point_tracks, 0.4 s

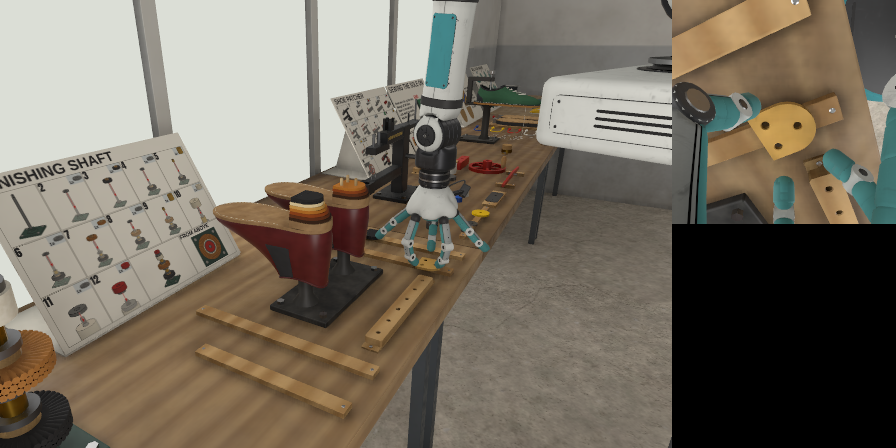R 194 61 990, 1 93 37, -29 35 -89, 66, tips 0 -41 147, 110 -35 132, 24 33 146, -24 33 147, -113 -37 129. Camera 464, -1 -93 -37
0: (431.8, 197.7, 0.946)
1: (430.3, 244.3, 1.028)
2: (425.5, 261.1, 0.952)
3: (0.000, -0.041, 0.147)
4: (0.110, -0.035, 0.132)
5: (0.024, 0.033, 0.146)
6: (-0.024, 0.033, 0.147)
7: (-0.113, -0.037, 0.129)

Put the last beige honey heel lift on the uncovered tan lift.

0: (431.4, 204.1, 0.951)
1: (429.7, 250.4, 1.031)
2: (425.1, 266.5, 0.960)
3: (0.000, -0.037, 0.147)
4: (0.113, -0.036, 0.129)
5: (0.022, 0.030, 0.146)
6: (-0.022, 0.030, 0.147)
7: (-0.113, -0.036, 0.129)
